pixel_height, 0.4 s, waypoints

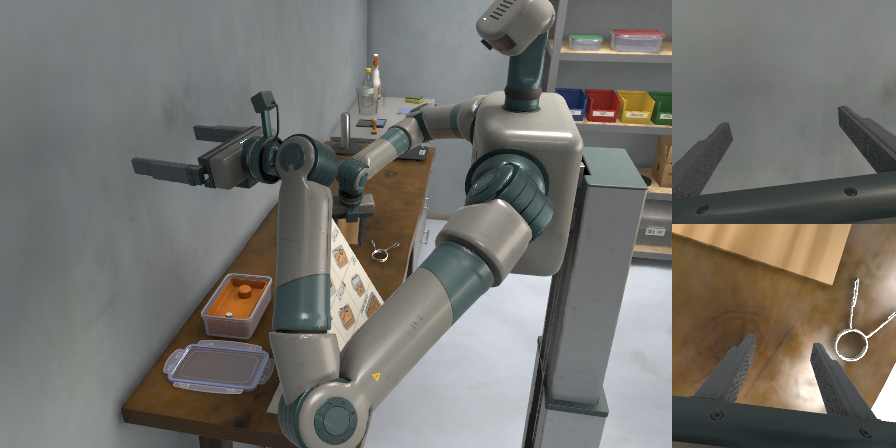R 19 830 1555, -5 95 31, 99 1 15, 66. L -267 314 914, -86 8 51, 50 -9 86, 128. Base. Camera 907, -1 44 90, 100 2 0

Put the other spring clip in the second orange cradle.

R378242054498562500500 L172148593 B500500500
